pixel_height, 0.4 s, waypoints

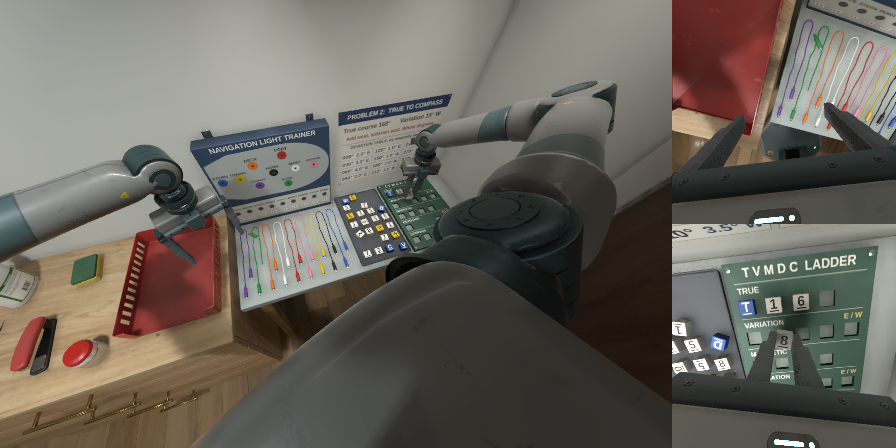R 310 687 649, 0 100 0, 100 0 6, 25. L -327 529 312, 0 100 0, 74 0 67, 128. Base. Camera 751, 0 81 58, 100 0 0

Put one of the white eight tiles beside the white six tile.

R419182057501473500475 L215243222 B500500500
